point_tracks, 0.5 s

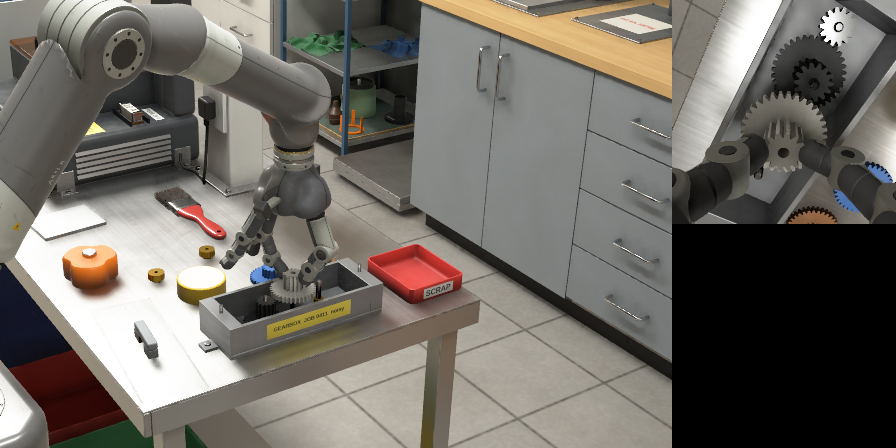R -66 68 1719, -2 90 44, -86 -24 45, 20, tips 0 -23 175, 30 102 174, 0 20 177, -30 96 175. Camera 919, 2 -90 -44
0: (292.7, 196.3, 1.666)
1: (303.4, 270.6, 1.710)
2: (281.3, 263.9, 1.728)
3: (0.000, -0.023, 0.175)
4: (0.030, 0.102, 0.174)
5: (0.000, 0.020, 0.177)
6: (-0.030, 0.096, 0.175)

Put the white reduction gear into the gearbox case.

0: (292.5, 204.3, 1.671)
1: (299.1, 276.9, 1.719)
2: (285.3, 272.6, 1.730)
3: (0.000, -0.016, 0.172)
4: (0.030, 0.108, 0.170)
5: (0.000, 0.008, 0.173)
6: (-0.030, 0.095, 0.176)
